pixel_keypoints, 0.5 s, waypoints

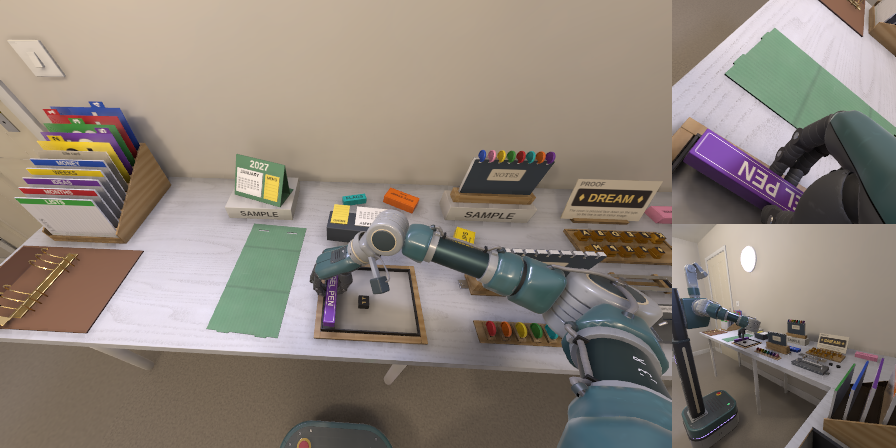R -10 159 602, -2 71 70, -100 -5 3, 21, tips 15 29 124, 23 65 125, 6 64 125, -10 43 56, -22 42 51. Base. Camera 594, 0 -67 -74

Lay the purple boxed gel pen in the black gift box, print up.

R494560498499600508489599507t501514496i499493498m500491496r500500500l501499500 B500500500
